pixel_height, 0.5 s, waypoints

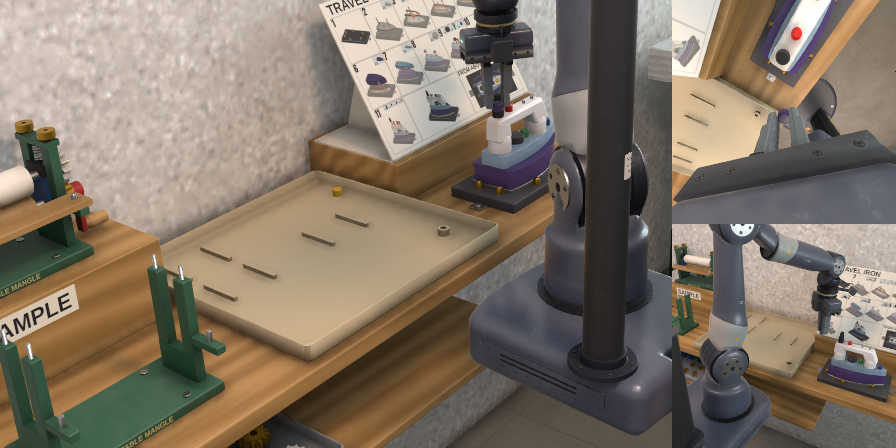R 217 643 1754, 0 100 -1, 99 0 13, 17. Base. Camera 850, -3 44 90, 100 8 0

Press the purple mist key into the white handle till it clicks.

R520056239500509500492 B500500500
